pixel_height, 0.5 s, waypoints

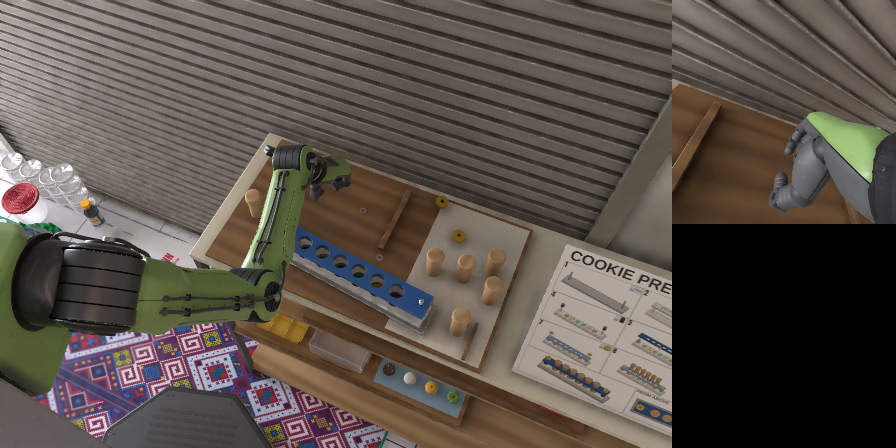R -66 1171 815, -4 100 -6, 72 7 69, 17, tips 16 22 106, 18 66 107, 6 44 74, -10 40 66. Base. Camera 1210, -4 85 52, 100 4 0

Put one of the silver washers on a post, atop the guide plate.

R363205033506527494497t501504500i499502501m500500500r500499501 B500500500
